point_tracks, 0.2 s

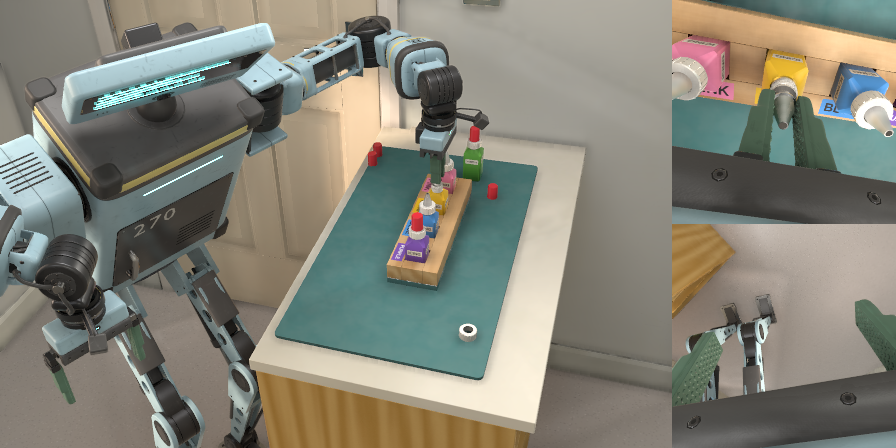R -352 226 1199, 7 80 60, -73 45 -51, 110. L 214 -104 1661, 6 79 61, -37 58 -72, 17. Base. Camera 1074, -6 -80 -60
0: (82.9, 313.9, 1.127)
1: (140.0, 348.9, 1.232)
2: (64.3, 395.3, 1.165)
10: (437.8, 124.0, 1.588)
11: (434.2, 178.3, 1.647)
12: (439.1, 168.9, 1.674)
base: (0.000, 0.000, 0.000)

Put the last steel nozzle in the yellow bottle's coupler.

10: (437.7, 127.0, 1.592)
11: (434.3, 180.8, 1.652)
12: (438.9, 171.9, 1.678)
